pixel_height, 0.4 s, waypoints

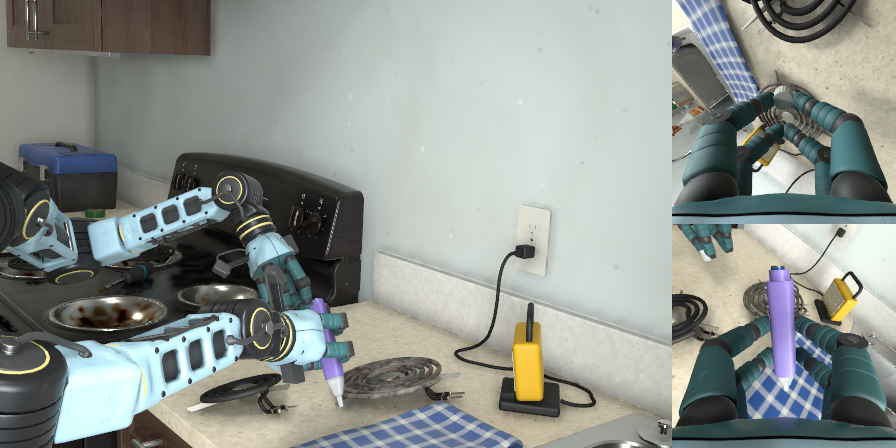R 3 373 1069, 46 35 81, 86 -40 -31, 16, tips 19 -17 130, 19 15 130, -19 17 131, -19 -16 130. L -46 394 1276, 48 78 -40, -25 56 79, 13, tips 19 14 130, 19 -15 131, -19 -5 130, -19 5 130. Camera 514, 1 19 98, 100 -4 0

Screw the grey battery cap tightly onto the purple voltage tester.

R316349133489500481485t500526488i499460472m499457468r499542468 L298284191468515490487t500486494i500523490m500520489r500480489
